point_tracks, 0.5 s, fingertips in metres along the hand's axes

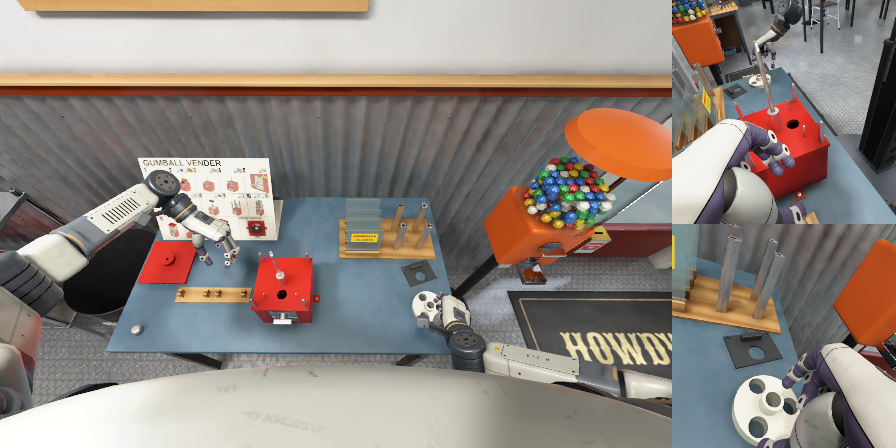R 278 251 775, -16 37 92, 47 -79 40, 37, tips 15 11 125, 15 83 125, 6 43 74, -10 40 66, -21 39 60. L -308 98 708, 1 88 48, -100 -1 5, 35, tips 15 -22 124, 24 -72 126, 7 -72 125, -10 -40 66, -22 -39 59. Base. Head 0 56. Camera 865, 0 -56 -83
0: (455.6, 307.0, 0.665)
1: (428.5, 319.6, 0.763)
2: (435.1, 301.5, 0.786)
3 thumb: (0.015, 0.011, 0.125)
4 index: (0.015, 0.083, 0.125)
5 middle: (0.006, 0.043, 0.074)
6 ring: (-0.010, 0.040, 0.066)
7 little: (-0.021, 0.039, 0.060)
10: (206.4, 219.9, 0.651)
11: (207.2, 260.1, 0.709)
12: (227.7, 260.5, 0.707)
13 thumb: (0.015, -0.022, 0.124)
14 index: (0.024, -0.072, 0.126)
15 middle: (0.007, -0.072, 0.125)
16 ring: (-0.010, -0.040, 0.066)
17 little: (-0.022, -0.039, 0.059)
base: (0.000, 0.000, 0.000)
head: (-0.002, 0.977)

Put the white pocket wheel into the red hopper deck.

0: (465.6, 306.7, 0.686)
1: (429.8, 311.1, 0.786)
2: (441.0, 297.7, 0.807)
4 index: (0.015, 0.083, 0.126)
7 little: (-0.021, 0.040, 0.060)
10: (206.4, 219.8, 0.651)
11: (207.2, 260.0, 0.709)
12: (227.7, 260.4, 0.707)
13 thumb: (0.015, -0.021, 0.124)
17 little: (-0.021, -0.039, 0.059)
head: (-0.003, 0.977)
